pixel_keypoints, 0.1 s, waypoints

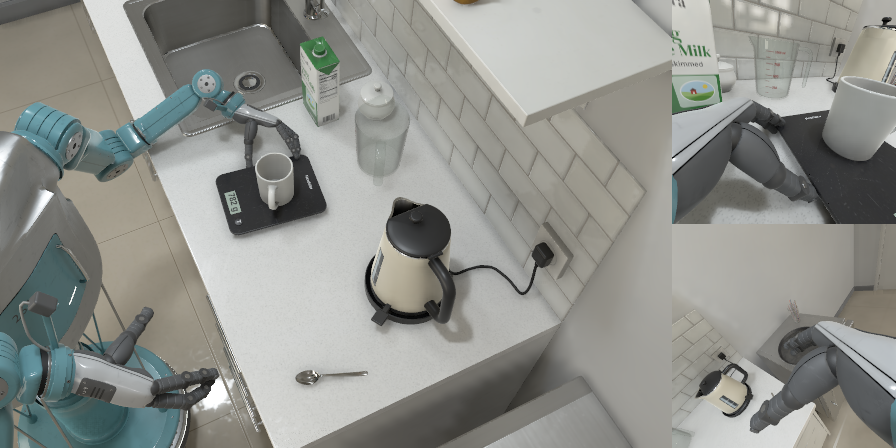R -204 157 898, 49 -32 81, 73 66 -18, 96, tips 15 -12 123, 21 106 124, 4 106 125. L -146 -150 1612, 21 97 14, -97 22 -7, 95, tips 16 7 124, 22 -103 125, 3 -102 125. Camera 2197, 0 -55 -84

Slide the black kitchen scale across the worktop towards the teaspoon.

R271754500 L425339492414424492460410492t502499500i496507502m503501501
